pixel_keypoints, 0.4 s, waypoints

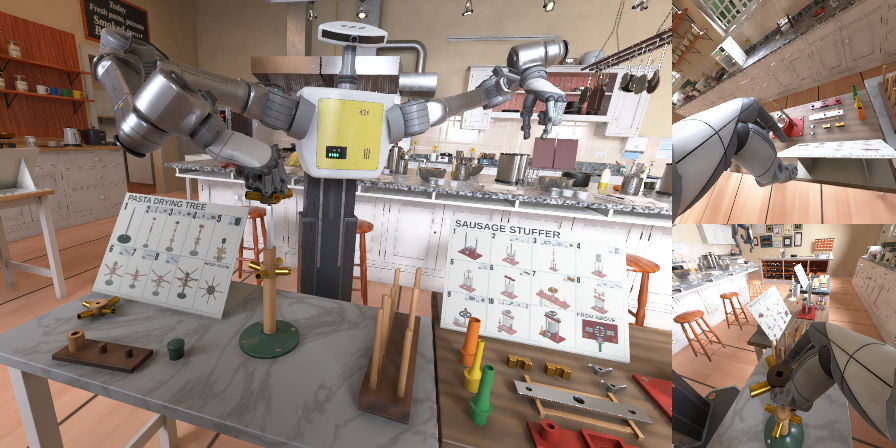R -134 -67 638, 10 64 76, 97 11 -22, 21, tips 14 23 134, 16 72 135, 7 49 67, -11 46 60. L 531 -239 833, -6 96 27, -25 -28 93, 24, tips 14 -23 134, 17 -78 135, 7 -47 80, -11 -43 71. Base. Camera 471, 6 -96 -27

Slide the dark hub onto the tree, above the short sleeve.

R416419525428484519439486524t498527492i504474491m500500500r500499501 L708292500689365505705365496t500500500i499499500m500500500r500500500 B500500500
